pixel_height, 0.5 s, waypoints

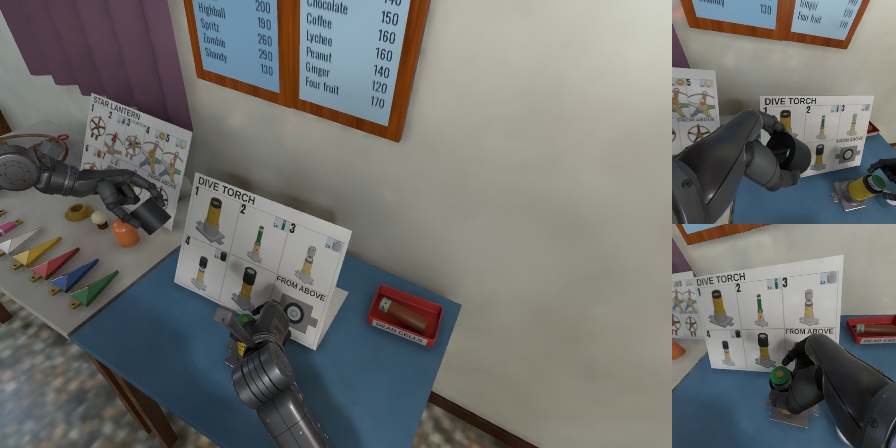R -132 668 429, -59 71 39, 56 0 83, 27, tips 15 17 124, 15 76 126, 7 44 74, -10 40 66, -22 39 59. L -354 538 597, 66 71 -25, -35 0 -93, 50, tips 15 -13 124, 23 -78 126, 6 -79 125, -10 -43 56, -22 -42 51. Base. Camera 819, 5 67 74, 100 -7 0

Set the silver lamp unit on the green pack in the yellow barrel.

R263329182500500500514t500491501i500509500m500500500r500500500l500500500 L146211281500500500485t502477496i500510498m499512497r500501500l501501501 B500501500
